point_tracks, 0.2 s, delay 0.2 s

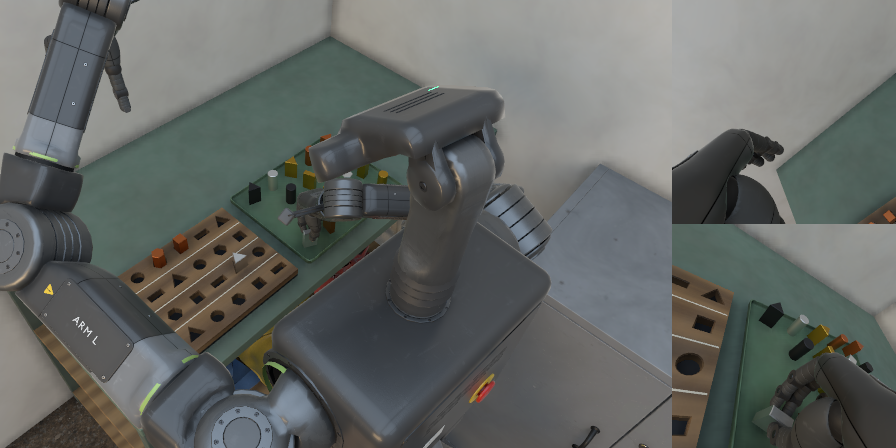R -55 15 1232, -7 66 75, -39 -71 58, 11, tips 15 33 124, 24 59 126, 6 58 125, -10 40 66, -22 39 59. L -347 -207 863, -7 65 75, 69 58 -44, 96, tips 15 12 123, 21 -106 124, 4 -106 125, -13 -107 122, -28 -104 102. Base. Camera 992, 7 -65 -75
0: (311.1, 190.7, 1.142)
1: (311.6, 235.1, 1.223)
2: (306.4, 224.8, 1.241)
3: (0.015, 0.033, 0.124)
4: (0.024, 0.059, 0.126)
5: (0.006, 0.058, 0.125)
6: (-0.010, 0.040, 0.066)
7: (-0.022, 0.039, 0.059)
10: (81.5, 9.1, 0.772)
11: (123.2, 102.9, 0.837)
12: (83.4, 66.3, 0.888)
13: (0.015, 0.012, 0.123)
14: (0.021, -0.106, 0.124)
15: (0.004, -0.106, 0.125)
16: (-0.013, -0.107, 0.122)
17: (-0.028, -0.104, 0.102)
base: (0.000, 0.000, 0.000)

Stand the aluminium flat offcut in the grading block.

0: (311.0, 190.8, 1.142)
1: (310.6, 233.4, 1.227)
2: (307.1, 226.6, 1.238)
3: (0.017, 0.058, 0.115)
4: (0.022, 0.048, 0.121)
5: (0.005, 0.047, 0.120)
6: (-0.010, 0.040, 0.062)
7: (-0.020, 0.039, 0.055)
10: (81.5, 9.2, 0.772)
11: (123.2, 103.0, 0.837)
12: (83.4, 66.4, 0.888)
